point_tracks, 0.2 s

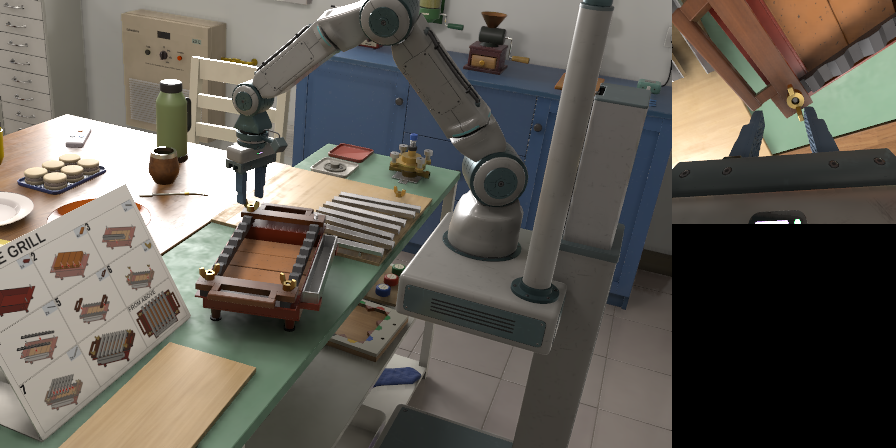R -190 -64 1653, -8 90 42, -62 29 -73, 44. Base. Camera 802, 7 -90 -43
0: (251.0, 143.1, 1.602)
1: (259.4, 190.5, 1.676)
2: (239.2, 198.0, 1.630)
base: (0.000, 0.000, 0.000)

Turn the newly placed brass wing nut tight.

0: (250.7, 145.7, 1.593)
1: (259.7, 193.3, 1.667)
2: (238.7, 200.7, 1.622)
